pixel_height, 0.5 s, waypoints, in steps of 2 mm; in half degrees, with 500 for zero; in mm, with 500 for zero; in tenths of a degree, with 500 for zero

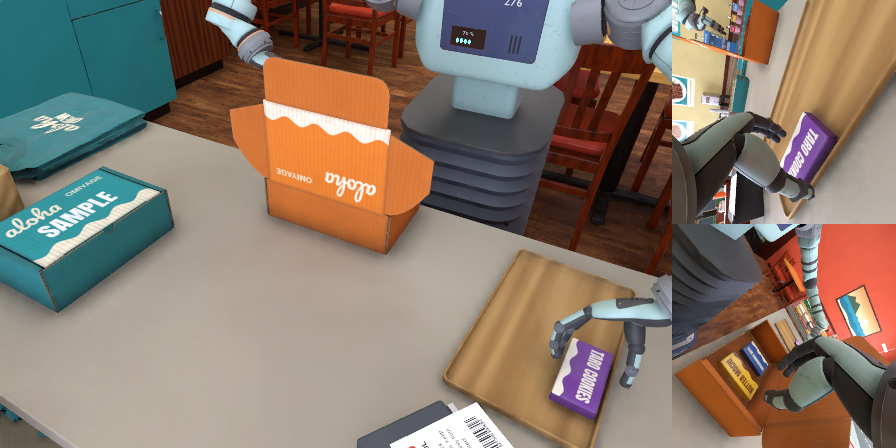R -77 399 864, 6 96 -26, 90 -17 -40, 30, tips 12 18 104, 17 61 105, 3 61 105. L 340 536 416, -25 90 -36, 83 1 -56, 71, tips 12 2 104, 18 -80 105, 4 -81 105. Base. Camera 1373, 1 60 80, 100 -1 0

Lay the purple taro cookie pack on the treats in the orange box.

R290113488500500500500t500500500i500499500m500500500 L587370410500500500483t500491500i500510500m500508500 B500500500
